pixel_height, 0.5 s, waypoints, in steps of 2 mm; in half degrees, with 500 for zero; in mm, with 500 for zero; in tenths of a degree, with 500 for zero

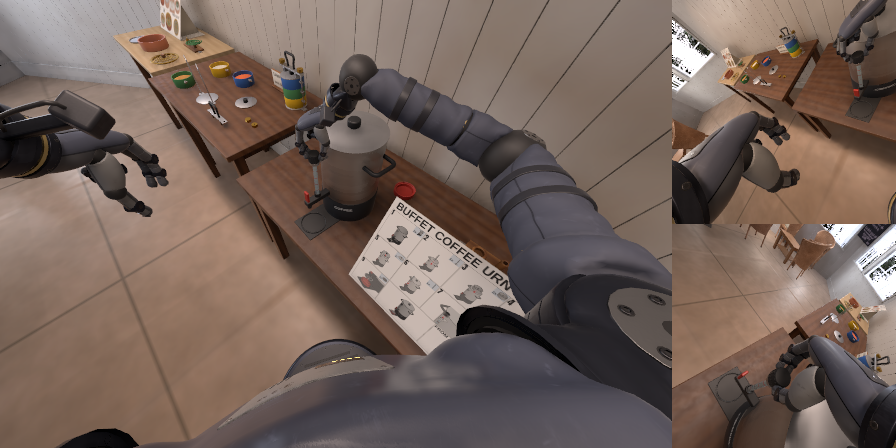R -59 389 490, 0 100 0, -91 1 40, 23, tips 15 27 124, 24 66 125, 6 65 125, -10 40 63, -21 39 57. L -296 267 240, 0 100 0, 17 0 -99, 47, tips 15 -16 125, 24 -78 126, 6 -78 126, -10 -40 66, -21 -39 59. Base. Camera 1429, 0 83 56, 100 0 0

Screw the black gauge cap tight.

R313153520500613499485t502518494i498490497m500489496r500500495l500500496 L148193581t500500500i500500500m500500500r500500500l500500500 B500500500
